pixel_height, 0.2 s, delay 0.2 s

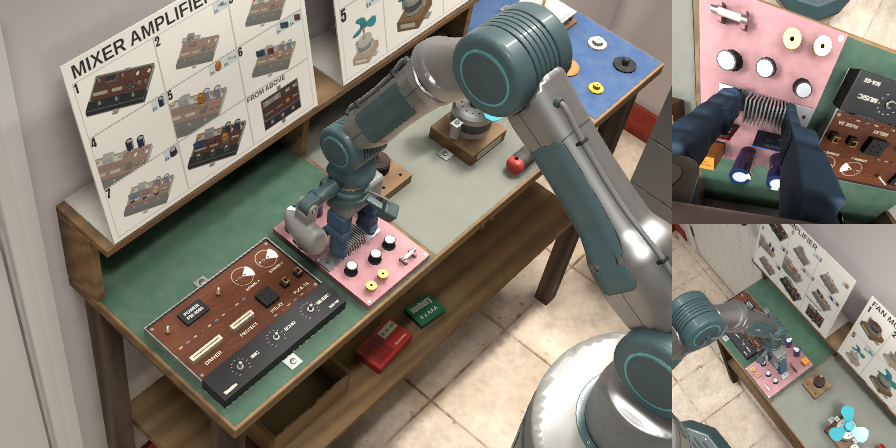R 124 1407 1105, 1 100 -1, -69 0 -72, 52. Base. Camera 1429, 6 77 63, 100 -8 0

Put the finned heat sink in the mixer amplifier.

R340246019500500500500 B500500500
